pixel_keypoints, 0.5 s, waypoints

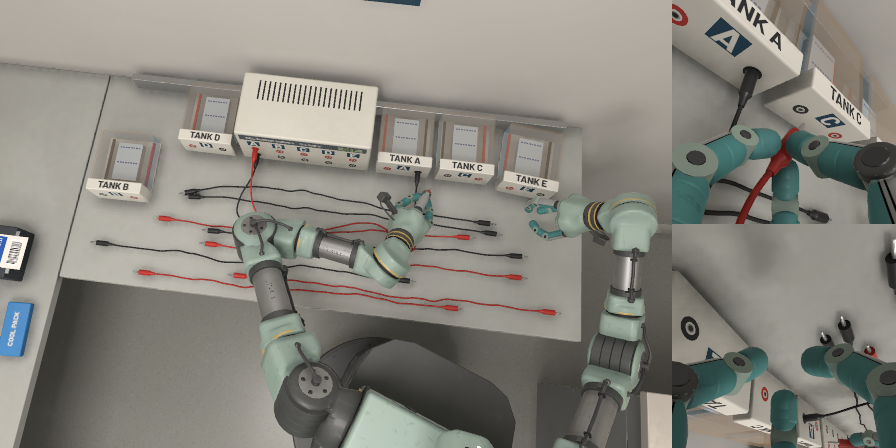R 466 -22 1200, -43 -4 90, -83 42 -37, 25, tips 0 -20 147, 18 11 147, -18 10 146. L 202 -59 1200, 42 -60 68, 30 -61 -73, 8, tips 0 11 145, 10 -5 146, -12 -6 146. Base. Camera 1242, 0 -25 -97

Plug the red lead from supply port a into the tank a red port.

R741486500705477501690491499t500500500i500500500m500500500 L543502554548442548547451543t500491496i485506491m515506492 B500500500
